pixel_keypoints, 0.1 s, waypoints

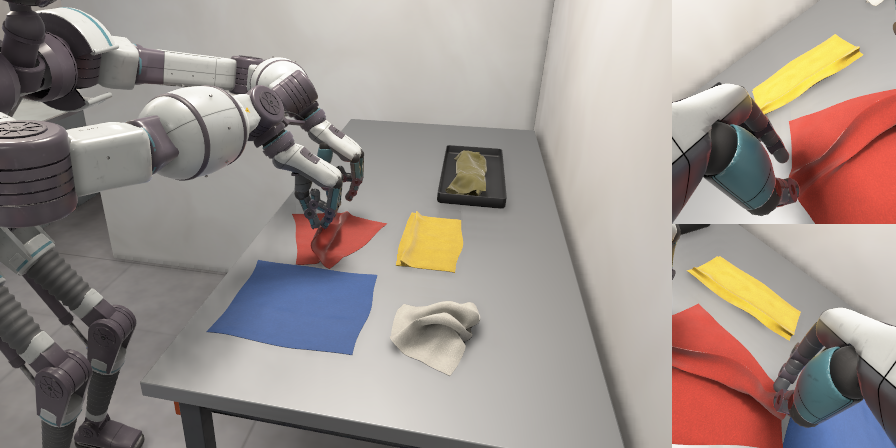R -35 -6 1129, -1 89 45, 97 11 -21, 0, tips 21 51 152, 28 68 154, 9 56 79. L 10 -76 1310, -1 90 44, -97 -11 20, 11, tips 21 -36 153, 23 -80 155, 9 -55 93. Base. Camera 1435, 0 -90 -44

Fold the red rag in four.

R481416501t503519492i501481492m500500500 L503387500495457502511460500t500503500i499497500m500500499 B500500500
